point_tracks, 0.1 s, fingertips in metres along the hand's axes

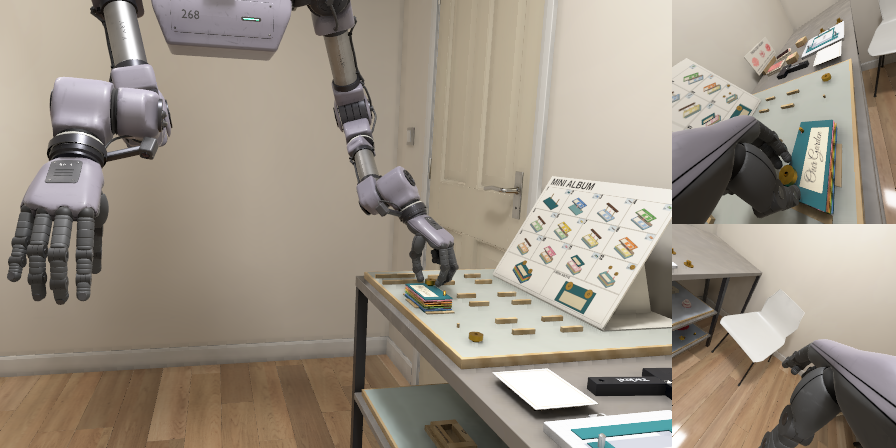R -292 61 618, -3 99 15, 23 15 -96, 96, tips 15 -12 123, 26 105 124, 5 106 125, -16 106 122, -40 102 103. L 208 119 1176, -4 99 15, -81 -12 58, 31, tips 15 -24 124, 23 -70 126, 5 -70 125, -11 -40 66, -27 -38 59. Base. Camera 1154, 3 -99 -15
0: (78.9, 171.4, 0.600)
1: (93.5, 263.8, 0.674)
2: (70.9, 288.9, 0.562)
3 thumb: (0.015, -0.012, 0.123)
4 index: (0.026, 0.105, 0.124)
5 middle: (0.005, 0.106, 0.125)
6 ring: (-0.016, 0.106, 0.122)
7 little: (-0.040, 0.102, 0.103)
10: (433.0, 223.4, 1.157)
11: (419.0, 275.1, 1.190)
12: (440.0, 279.2, 1.161)
13 thumb: (0.015, -0.024, 0.124)
14 index: (0.023, -0.070, 0.126)
15 middle: (0.005, -0.070, 0.125)
16 ring: (-0.011, -0.040, 0.066)
17 little: (-0.027, -0.038, 0.059)
base: (0.000, 0.000, 0.000)

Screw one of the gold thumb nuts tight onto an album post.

0: (78.6, 171.3, 0.600)
1: (93.4, 263.7, 0.674)
2: (70.7, 288.8, 0.562)
10: (433.3, 223.4, 1.156)
11: (418.2, 276.5, 1.178)
12: (441.7, 277.9, 1.172)
13 thumb: (0.016, -0.024, 0.124)
14 index: (0.022, -0.070, 0.126)
16 ring: (-0.012, -0.040, 0.066)
